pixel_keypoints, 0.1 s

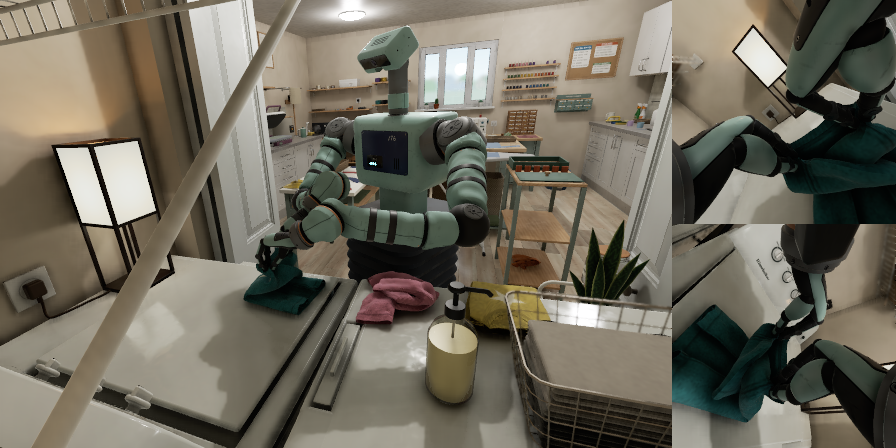R -125 66 851, -31 83 47, -72 11 -68, 0, tips 11 30 105, 17 41 105, 2 43 107. L -157 99 774, -31 83 46, 94 35 1, 0, tips 12 -33 106, 19 -44 106, 5 -44 106. Base. Camera 470, -6 -93 -35

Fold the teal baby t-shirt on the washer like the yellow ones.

R472486494460542495454543495t505527489i499485493m502489494 L454507493444571495433564494t503473488i497518491m499509496
